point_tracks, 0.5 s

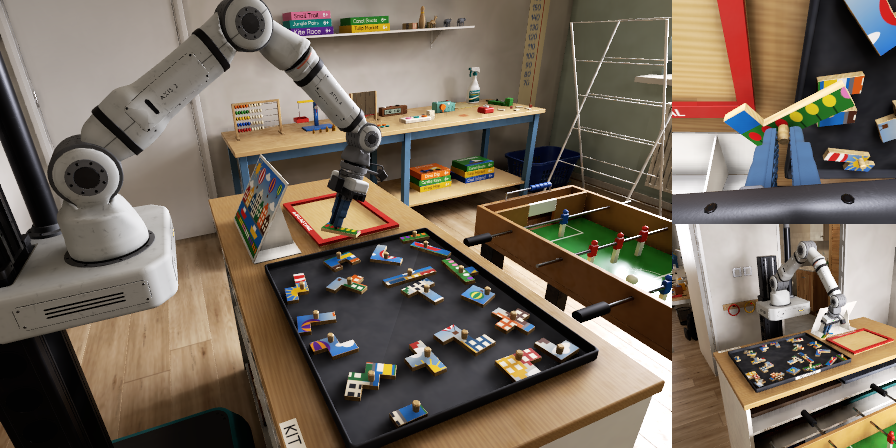R 1 -7 1073, -30 93 21, 51 34 -79, 10. Base. Camera 536, -5 -90 -42
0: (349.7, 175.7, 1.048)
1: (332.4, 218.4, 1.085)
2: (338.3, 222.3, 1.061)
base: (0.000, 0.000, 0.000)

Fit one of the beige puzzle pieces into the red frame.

0: (330.2, 162.4, 1.160)
1: (315.2, 200.1, 1.207)
2: (316.4, 202.5, 1.189)
